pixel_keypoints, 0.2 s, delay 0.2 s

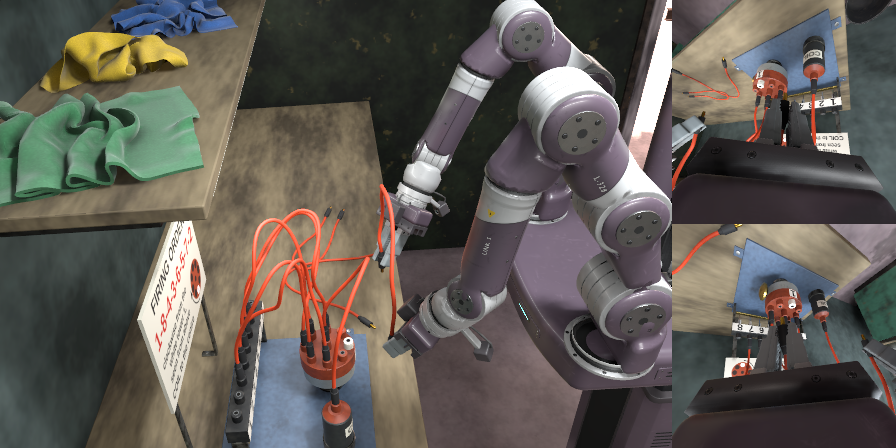R 96 68 1170, -40 90 20, 63 42 -65, 14. L 101 202 983, -42 48 77, -60 49 -63, 13. Base. Camera 1831, -6 -81 -58

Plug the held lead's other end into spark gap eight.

R564466501540543507546550514 L593619534550665532556654524 B500500500
